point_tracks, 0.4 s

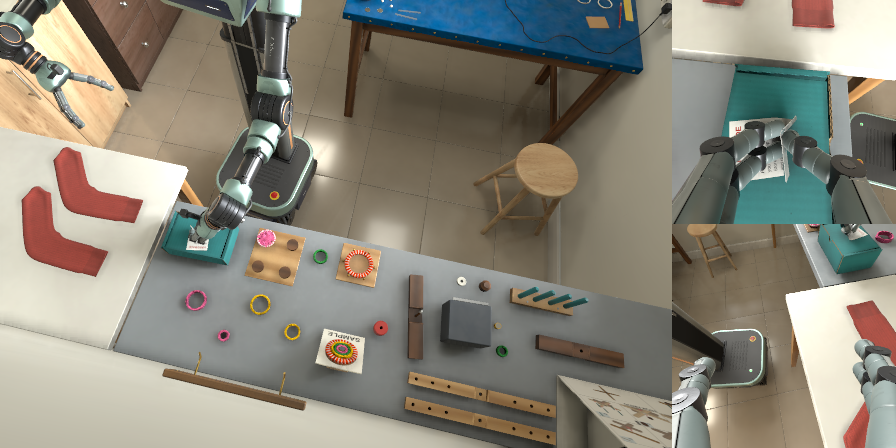R -724 -356 1146, 60 52 61, -37 86 -36, 126, tips 0 -75 146, 12 74 147, -12 74 146. L -406 18 1123, -59 21 78, 17 -91 37, 0, tips 0 6 146, 12 -7 146, -12 -5 146. Base. Camera 1131, 3 -38 -92
0: (50.4, 73.4, 1.073)
1: (107.0, 86.0, 1.173)
2: (77.7, 122.4, 1.119)
3: (0.000, -0.075, 0.146)
4: (0.012, 0.074, 0.147)
5: (-0.012, 0.074, 0.146)
10: (210.3, 220.5, 1.030)
11: (197.4, 226.1, 1.127)
12: (195.3, 232.4, 1.119)
13: (0.000, 0.006, 0.146)
14: (0.012, -0.007, 0.146)
15: (-0.012, -0.005, 0.146)
base: (0.000, 0.000, 0.000)

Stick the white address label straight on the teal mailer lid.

0: (50.3, 73.6, 1.072)
1: (106.9, 86.2, 1.172)
2: (77.6, 122.5, 1.119)
5: (-0.012, 0.075, 0.146)
10: (209.7, 223.1, 1.030)
11: (197.8, 226.1, 1.129)
12: (195.9, 232.5, 1.123)
13: (0.000, -0.003, 0.142)
14: (0.012, -0.001, 0.143)
15: (-0.012, 0.000, 0.144)
